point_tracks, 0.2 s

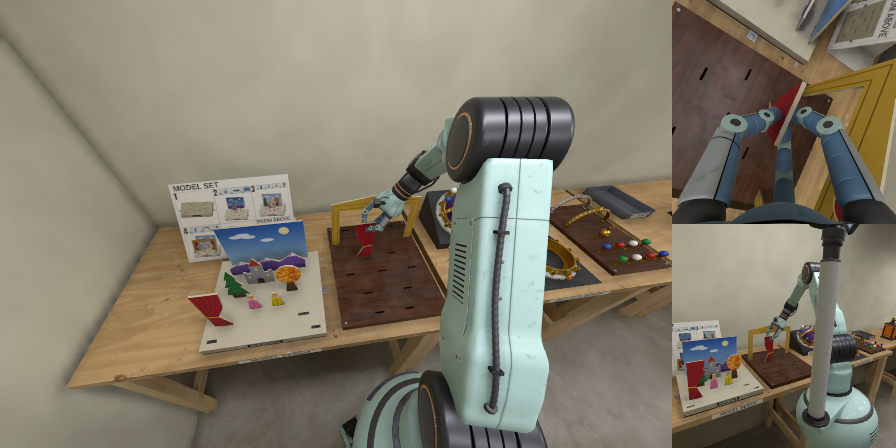R 109 7 758, -54 64 54, -14 -71 69, 8, tips 0 -12 147, 9 6 148, -11 7 147. Base. Camera 700, 0 -71 -70
0: (391.2, 200.3, 0.693)
1: (368.2, 227.9, 0.749)
2: (366.2, 222.1, 0.768)
3: (0.000, -0.012, 0.147)
4: (0.009, 0.006, 0.148)
5: (-0.011, 0.007, 0.147)
base: (0.000, 0.000, 0.000)

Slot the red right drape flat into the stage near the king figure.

0: (391.1, 200.5, 0.694)
1: (367.9, 227.2, 0.752)
2: (366.5, 223.0, 0.766)
3: (0.000, -0.007, 0.144)
4: (0.000, 0.000, 0.143)
5: (-0.006, 0.003, 0.143)
